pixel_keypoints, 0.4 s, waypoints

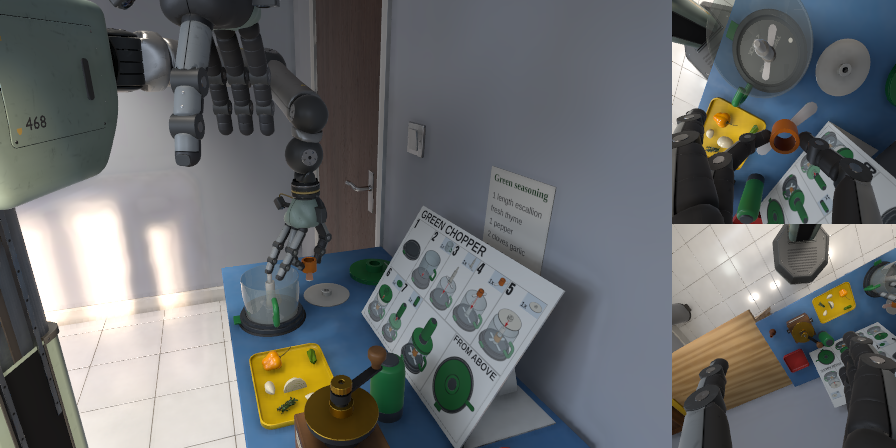R -104 -86 389, 0 94 35, 10 -35 93, 126, tips 0 -75 145, 23 74 147, 0 74 147, -23 74 147. L -60 79 936, 2 94 34, 72 -25 65, 29, tips 0 25 145, 23 -89 139, 0 -21 146, -23 -95 135. Base. Camera 1436, -1 -94 -35

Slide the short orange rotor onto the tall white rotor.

R373141501 L440468533450542517435544546t500497499i500499499m500505499r500500500 B500500500
